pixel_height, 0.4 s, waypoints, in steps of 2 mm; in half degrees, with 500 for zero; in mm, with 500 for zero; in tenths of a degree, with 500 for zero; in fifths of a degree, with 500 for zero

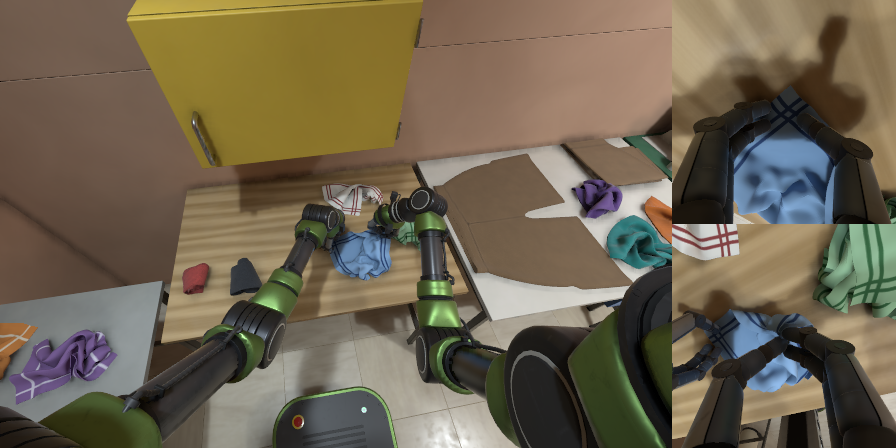R 145 772 516, -7 97 21, 98 10 -14, 0, tips 0 -5 143, 12 6 145, -12 5 145. L -11 853 526, -1 100 0, 51 1 86, 28, tips 0 23 145, 12 -23 146, -12 -22 147. Base. Head -9 54. Camera 1654, 0 82 58, 100 0 0

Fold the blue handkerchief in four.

R380231441t500509496i500492497m500492497 L332242399500500500501t500501500i500500500m500500500 B500500500 E500500
